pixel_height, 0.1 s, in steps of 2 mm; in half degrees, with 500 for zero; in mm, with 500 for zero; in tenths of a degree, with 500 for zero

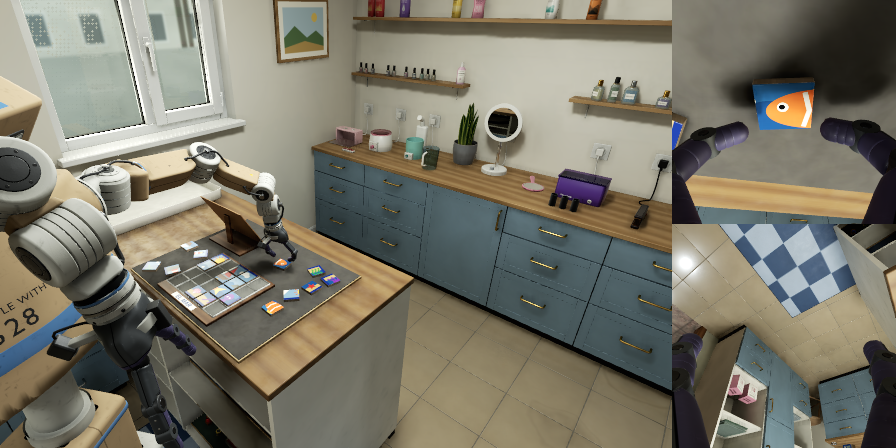R -197 426 352, 28 96 6, -20 0 98, 126, tips 0 -74 146, 0 74 147. L -196 791 1218, 10 98 18, -88 0 47, 53, tips 0 35 134, 0 -34 134. Base. Camera 1675, 0 47 88, 100 0 0

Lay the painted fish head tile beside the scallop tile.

R181388625i500500500 L281258441500500500499t500500500i500500500 B500500500
